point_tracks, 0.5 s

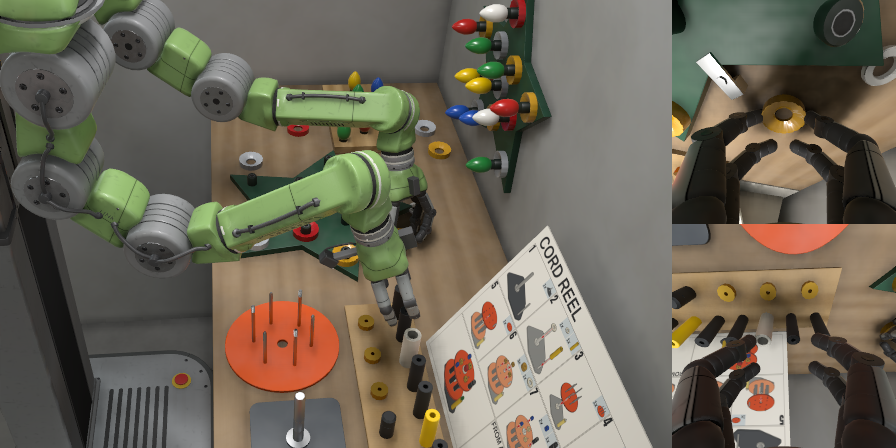R 98 114 1231, 28 68 68, -12 -68 73, 61, tips 18 -38 147, 18 38 147, -18 38 147, -18 -38 146. L 135 25 1493, 14 89 43, 83 -34 44, 43, tips 18 29 146, 18 -30 146, -18 -15 143, -18 15 143. Base. Camera 1879, 6 -74 -67
0: (378.6, 244.9, 1.150)
1: (401.9, 315.0, 1.202)
2: (392.9, 276.7, 1.260)
3: (0.018, -0.038, 0.147)
4: (0.018, 0.038, 0.147)
5: (-0.018, 0.038, 0.147)
6: (-0.018, -0.038, 0.146)
10: (399.3, 178.5, 1.441)
11: (418.6, 230.6, 1.507)
12: (392.7, 242.1, 1.479)
13: (0.018, 0.029, 0.146)
14: (0.018, -0.030, 0.146)
15: (-0.018, -0.015, 0.143)
16: (-0.018, 0.015, 0.143)
base: (0.000, 0.000, 0.000)

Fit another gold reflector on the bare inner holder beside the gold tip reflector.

0: (378.6, 244.8, 1.150)
1: (401.9, 314.9, 1.202)
2: (392.9, 276.6, 1.260)
3: (0.018, -0.039, 0.147)
10: (375.5, 154.1, 1.421)
11: (393.1, 209.3, 1.483)
12: (372.7, 217.9, 1.462)
13: (0.018, 0.020, 0.145)
14: (0.018, -0.017, 0.144)
15: (-0.018, -0.018, 0.144)
16: (-0.018, 0.017, 0.144)
